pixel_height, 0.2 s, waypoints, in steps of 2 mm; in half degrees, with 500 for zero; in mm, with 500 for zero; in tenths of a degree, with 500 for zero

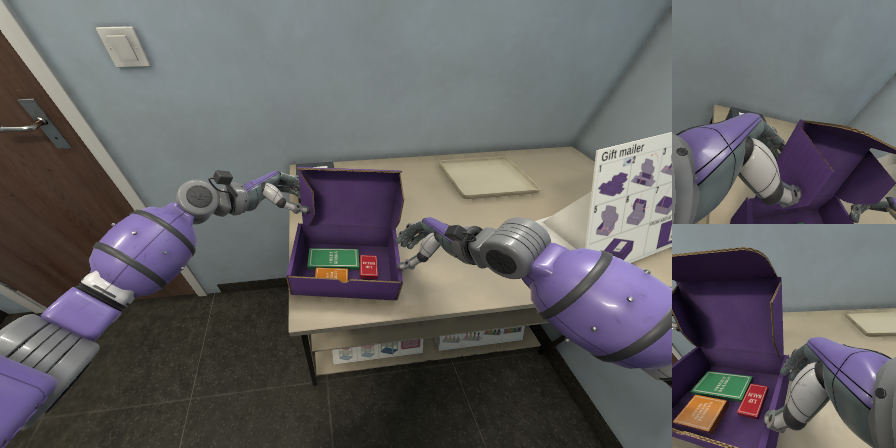R 147 451 355, -58 82 4, 13 4 99, 57, tips 18 11 124, 21 83 125, 4 82 125, -12 83 122. L -67 386 457, 90 42 -6, -6 0 -100, 47, tips 15 -13 124, 21 -75 126, 4 -74 125, -13 -75 121. Base. Camera 1357, 0 71 70, 100 0 0

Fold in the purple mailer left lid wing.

R401255448499500499498t497502500i500499500m500499500r499500499 L309198485500500500490t501500500i500513500m500512500r500512500 B500500500
